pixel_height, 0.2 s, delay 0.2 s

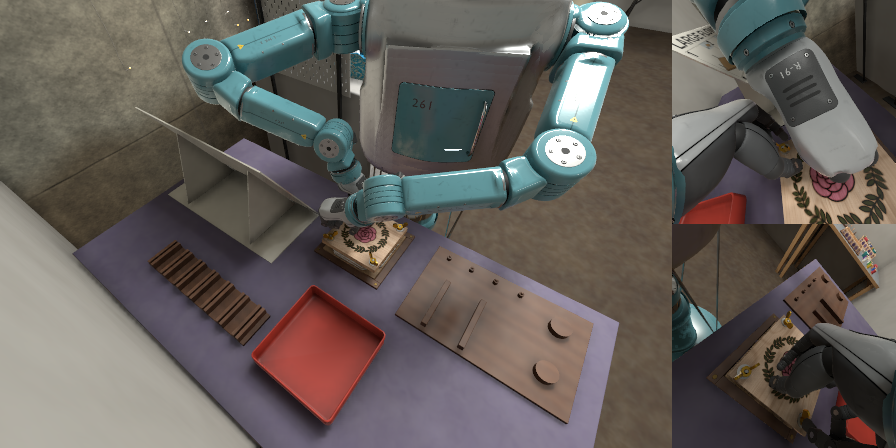R 38 600 517, -19 97 13, 80 23 -56, 5, tips 15 32 124, 16 60 125, 6 44 75. L -6 582 472, 8 98 19, 92 0 -40, 22, tips 15 -21 125, 15 -73 126, 6 -43 74. Base. Camera 656, -3 77 64, 100 3 0

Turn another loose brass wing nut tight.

R358219045501500501517t500500499i495535500m499500499 L344233059500499500501t500500500i500500500m500500500 B500500500
